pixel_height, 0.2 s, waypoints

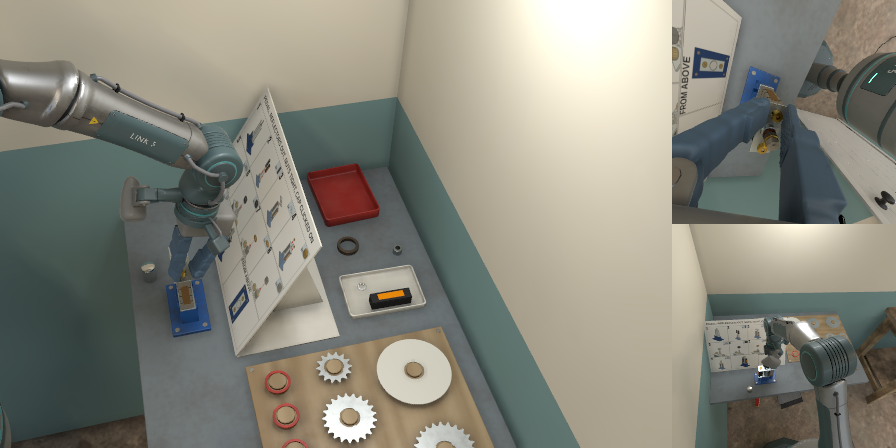R -228 992 803, -29 95 -11, -89 -32 -34, 19. Base. Camera 1145, 3 73 68, 100 -4 0

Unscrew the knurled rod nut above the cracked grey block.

R178275145500500499500 B500500500
